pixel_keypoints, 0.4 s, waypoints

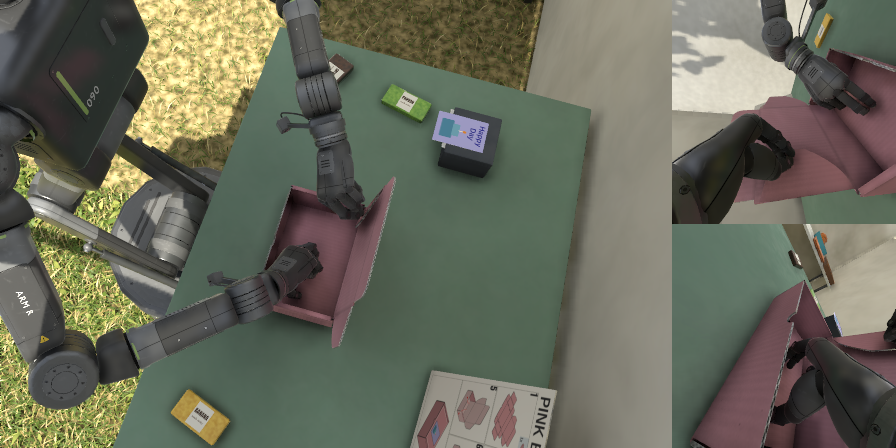R -67 109 1161, 31 38 87, 35 -90 27, 66, tips 14 4 124, 24 86 125, 7 84 125, -9 40 66, -21 39 60. L 36 -27 1031, 57 57 60, 31 -82 48, 0, tips 15 -41 124, 23 -50 125, 6 -50 125, -10 -42 61, -22 -40 55. Base. Camera 1153, 3 -33 -94

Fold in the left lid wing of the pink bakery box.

R444551509458608508474549510t507497500i501503500m500499500l500500500 L475380513506443516503455515t501496499i500502499m500502499r500500500l500500500 B500500500
